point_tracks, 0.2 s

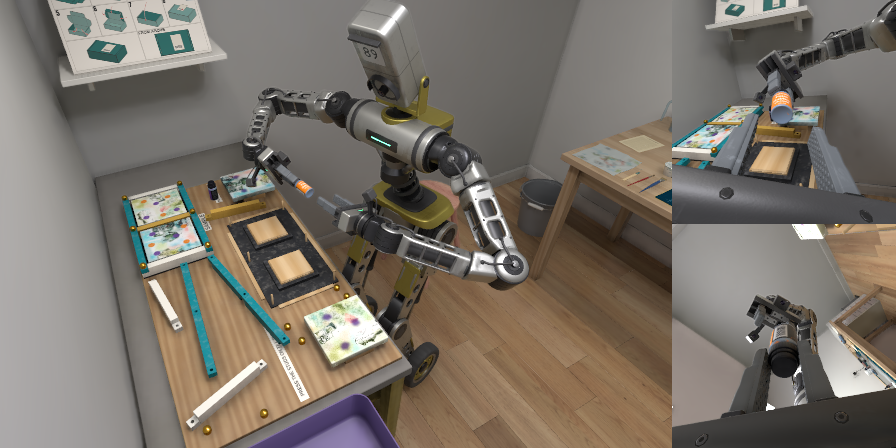R -114 -117 1247, 68 54 -49, 27 44 86, 27. L -17 -62 1168, -68 -46 57, 69 -14 71, 50. Base. Camera 944, -1 -77 -63
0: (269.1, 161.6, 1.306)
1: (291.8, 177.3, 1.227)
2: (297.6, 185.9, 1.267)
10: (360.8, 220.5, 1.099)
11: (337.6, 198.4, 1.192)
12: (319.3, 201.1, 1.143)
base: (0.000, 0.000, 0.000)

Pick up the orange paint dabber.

0: (276.1, 165.9, 1.297)
1: (300.4, 181.3, 1.222)
2: (303.5, 185.1, 1.238)
10: (361.0, 220.2, 1.100)
11: (337.8, 198.2, 1.193)
12: (319.5, 200.9, 1.144)
